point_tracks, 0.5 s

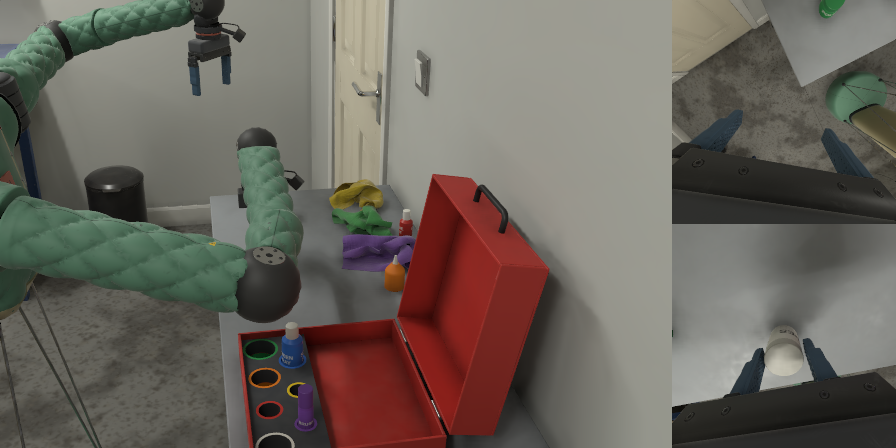R -168 26 1692, -1 90 45, 17 44 -88, 52. L -317 -355 1936, -1 90 44, -50 38 -78, 110. Base. Camera 831, 1 -90 -45
0: (257.5, 185.5, 1.638)
1: (258.3, 227.6, 1.724)
2: (260.9, 242.3, 1.660)
10: (207.8, 36.8, 1.883)
11: (194.3, 90.2, 1.886)
12: (226.5, 78.1, 1.987)
base: (0.000, 0.000, 0.000)

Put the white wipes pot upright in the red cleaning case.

0: (257.5, 185.4, 1.638)
1: (258.4, 228.7, 1.718)
2: (260.6, 241.1, 1.664)
10: (207.8, 36.8, 1.883)
11: (194.3, 90.1, 1.886)
12: (226.5, 78.1, 1.987)
